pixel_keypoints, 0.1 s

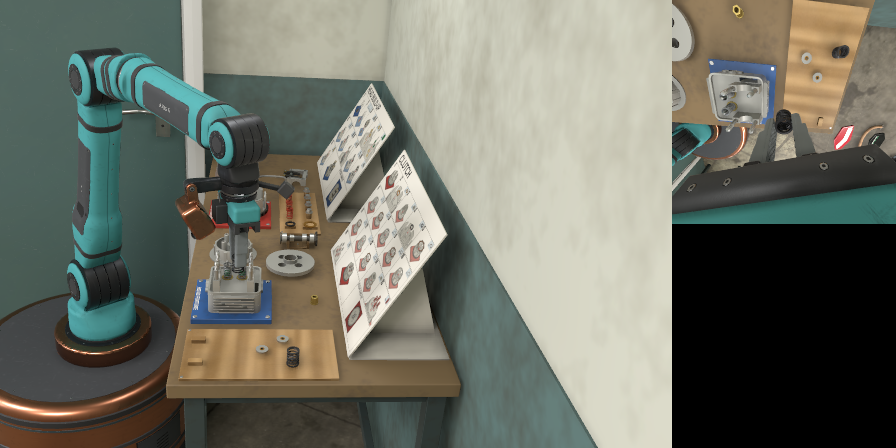R -179 59 1266, -7 90 43, 39 42 -82, 22. Camera 776, 7 -90 -44

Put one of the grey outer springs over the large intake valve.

R395428549392508545397521550
